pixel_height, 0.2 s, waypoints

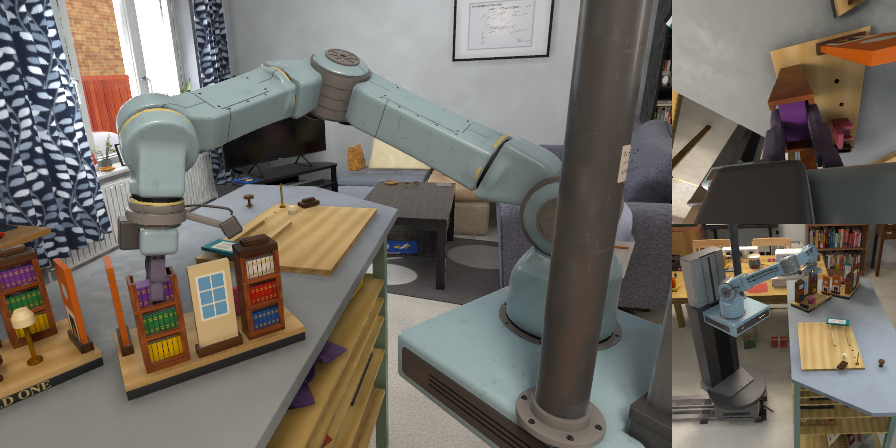R -242 256 531, -14 98 -9, -49 1 87, 22. Camera 393, -1 32 95, 100 4 0

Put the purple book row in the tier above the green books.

R155289137499500500510
